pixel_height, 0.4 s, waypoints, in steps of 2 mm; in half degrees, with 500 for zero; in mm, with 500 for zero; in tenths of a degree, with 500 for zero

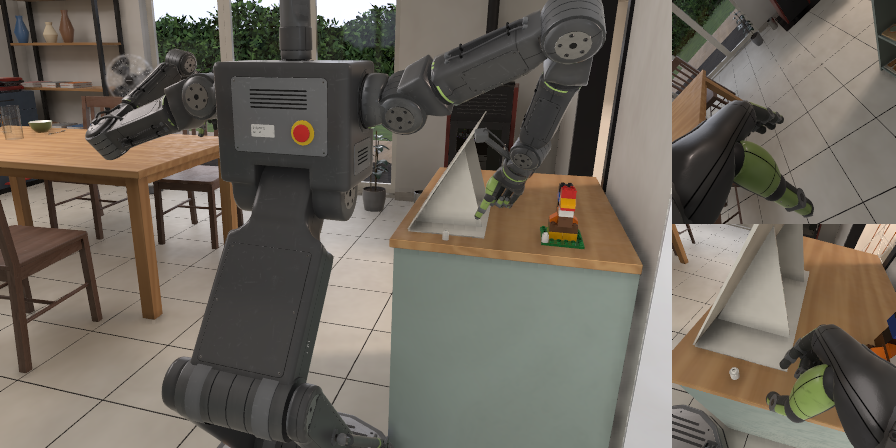R 339 369 1227, -41 90 17, 39 1 92, 20, tips 15 23 124, 15 71 126, 6 44 74, -10 40 66, -21 39 60. L -369 237 1631, 0 100 0, -35 0 -94, 96, tips 15 12 123, 21 -106 124, 4 -106 125, -13 -107 122, -28 -104 102. Base. Camera 1265, 0 31 95, 100 0 0

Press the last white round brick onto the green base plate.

R457211442501448502499t500500500i500500500m500500500r500500499l500500500 L211129514500500500500 B500500500
